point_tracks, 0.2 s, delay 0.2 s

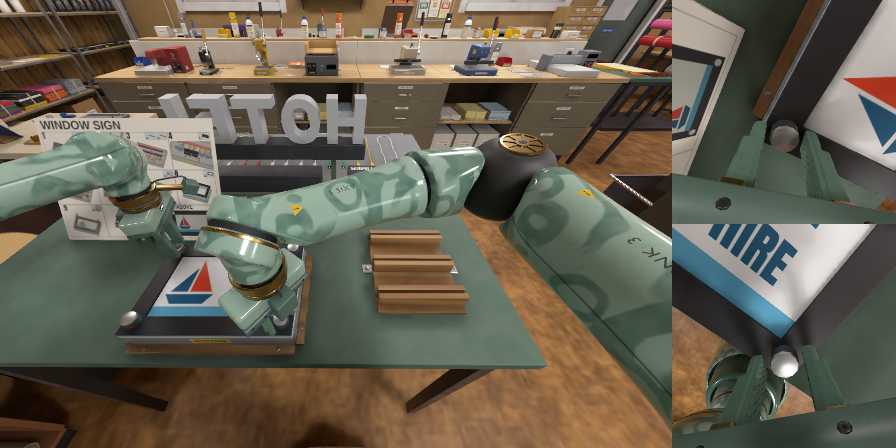R -96 159 382, 0 72 70, 62 -55 56, 35. L -356 49 497, -1 72 70, 25 68 -69, 34. Base. Head 0 44. Camera 453, 0 -72 -70
0: (262.3, 278.2, 0.298)
1: (265.8, 329.5, 0.366)
2: (290.3, 304.5, 0.397)
10: (142.1, 202.7, 0.413)
11: (171.2, 254.3, 0.478)
12: (177.1, 236.2, 0.515)
base: (0.000, 0.000, 0.000)
head: (0.001, 0.768)

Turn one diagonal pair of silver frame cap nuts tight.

0: (262.6, 278.3, 0.298)
1: (280.2, 332.7, 0.363)
2: (277.0, 301.9, 0.401)
10: (141.7, 202.7, 0.412)
11: (183.5, 248.1, 0.489)
12: (165.2, 241.4, 0.503)
